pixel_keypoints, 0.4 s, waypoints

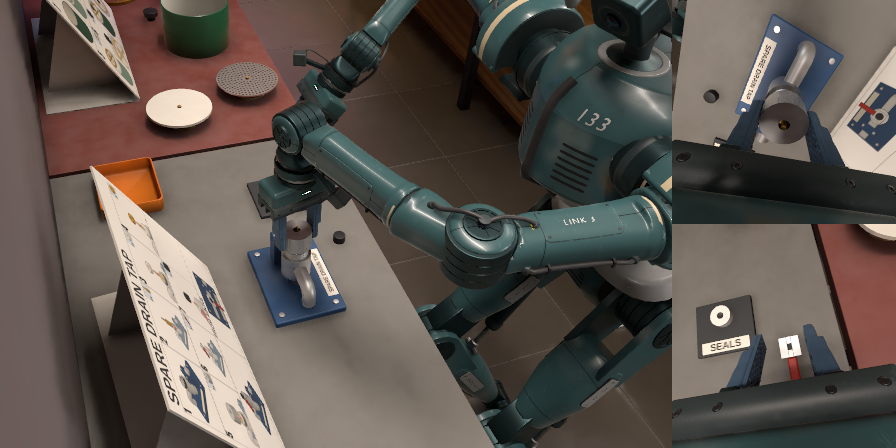R -90 -174 1446, -65 69 33, -35 -65 67, 44. L -62 17 1180, -5 73 68, -83 35 -44, 48. Base. Camera 1715, 6 -73 -68

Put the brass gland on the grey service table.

R493296500458379500448351500 L461429499445525501476506497 B500500500
